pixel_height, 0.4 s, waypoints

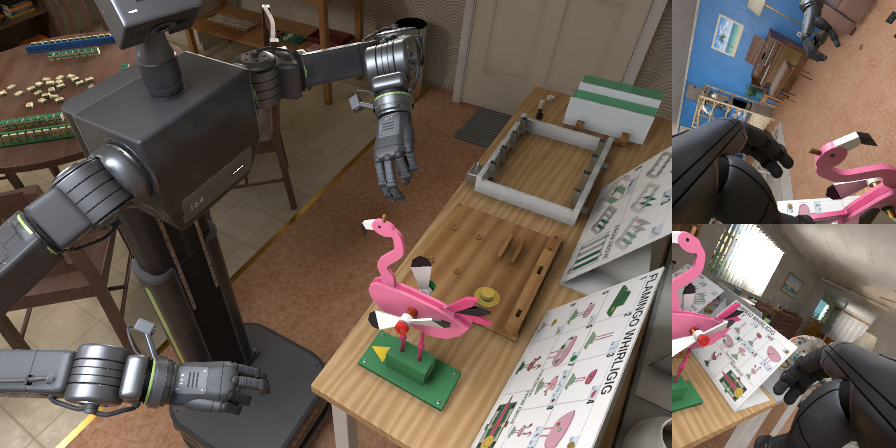R -157 672 352, 44 88 21, 90 -42 -12, 36, tips 13 15 105, 20 64 106, 5 64 105, -8 34 55, -18 32 50. L 83 536 631, 32 90 -28, 34 16 93, 42, tips 12 -12 104, 20 -66 105, 5 -67 105, -8 -34 56, -18 -33 50. Base. Camera 981, -3 70 71, 100 4 0

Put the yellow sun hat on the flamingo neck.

R247387309500500500501t500500500r500500500l500500500 L444221322508471520499t500500500i500500500m500500500r500500500l500500500 B500500500
